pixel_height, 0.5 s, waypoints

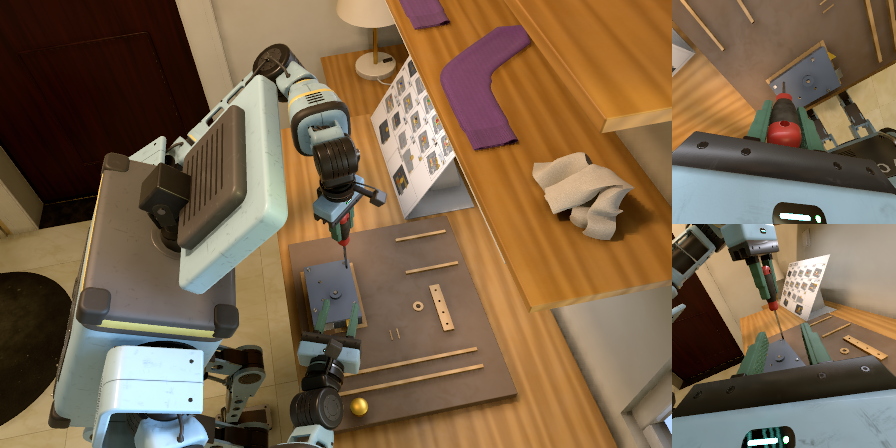R -59 947 550, 20 6 98, 98 0 -20, 46. L -52 919 728, 0 100 1, -60 1 -80, 33. Base. Camera 1152, -6 78 63, 100 7 0

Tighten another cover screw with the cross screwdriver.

R339308205 L339219228499374500487
